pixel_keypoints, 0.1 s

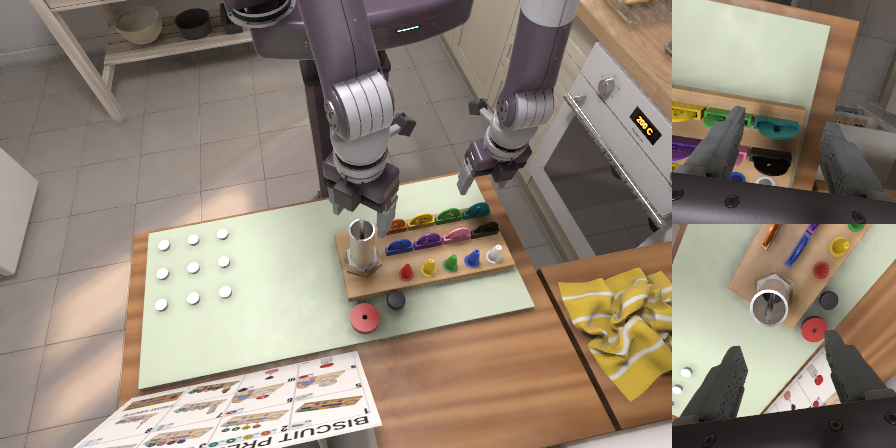R 41 -13 637, 7 53 84, 83 44 -34, 72. L 291 -82 806, 4 42 91, 98 -19 4, 69. Base. Camera 776, -6 -53 -85

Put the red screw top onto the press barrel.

R525476480498525480555558487 L663385500665432500622444500 B500500500
